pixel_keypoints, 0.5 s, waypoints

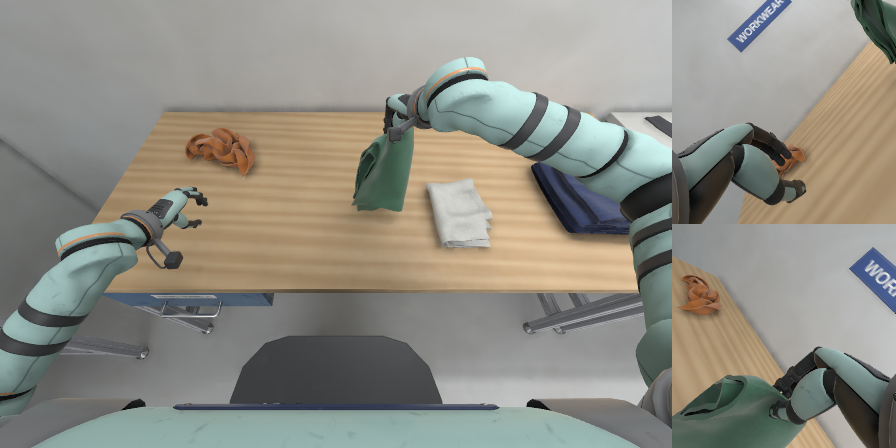R 114 -194 525, -6 35 94, -27 -91 32, 5, tips 6 24 105, 18 40 105, 1 42 107. L -300 -26 540, 8 15 99, -15 98 -13, 30, tips 13 -18 104, 18 -61 105, 4 -61 105. Base. Head 0 53. Camera 1411, 0 -54 -84

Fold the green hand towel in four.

R579290506561365510560355506t509525491i497487493m503490494 L320461500361500499366463501t500500500i500500500
